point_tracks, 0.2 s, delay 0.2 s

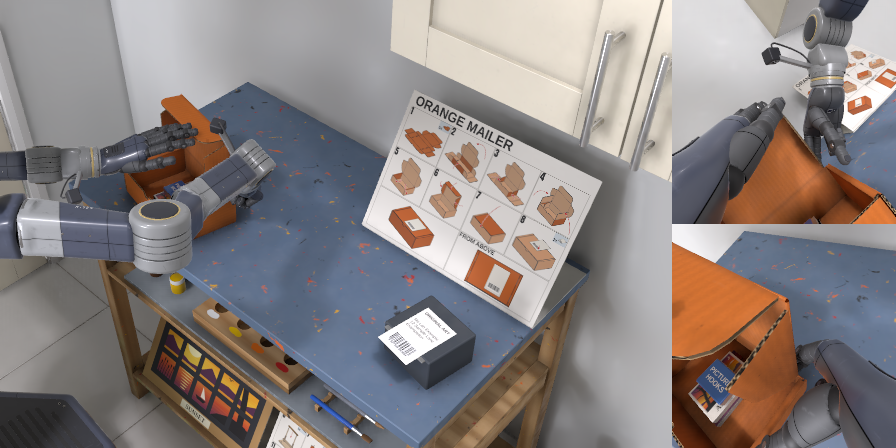R -242 -52 1802, -67 48 56, 50 -27 82, 92, tips 15 -7 125, 24 101 125, 6 100 126, -10 40 66, -21 39 60. L -332 -95 1768, 68 39 63, -69 64 34, 30, tips 56 -104 74, 27 -143 97, 4 -155 100, -18 -148 94, -39 -123 85. Base. Camera 2039, 0 -74 -68
0: (252.4, 166.9, 1.735)
1: (198.4, 204.3, 1.756)
2: (232.2, 190.6, 1.849)
3: (0.015, -0.007, 0.125)
4: (0.024, 0.101, 0.125)
5: (0.006, 0.100, 0.126)
6: (-0.010, 0.040, 0.066)
7: (-0.021, 0.039, 0.060)
10: (118.1, 148.7, 1.693)
11: (160.2, 183.6, 1.776)
12: (175.9, 167.0, 1.759)
13: (0.056, -0.104, 0.074)
14: (0.027, -0.143, 0.097)
15: (0.004, -0.155, 0.100)
16: (-0.018, -0.148, 0.094)
17: (-0.039, -0.123, 0.085)
base: (0.000, 0.000, 0.000)

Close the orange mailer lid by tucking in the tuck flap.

0: (252.4, 166.9, 1.734)
1: (198.6, 204.2, 1.756)
2: (232.0, 190.7, 1.848)
4: (0.024, 0.099, 0.125)
10: (120.9, 139.1, 1.680)
11: (150.9, 182.0, 1.767)
12: (169.2, 169.7, 1.759)
14: (0.027, -0.144, 0.096)
15: (0.004, -0.145, 0.110)
16: (-0.018, -0.135, 0.107)
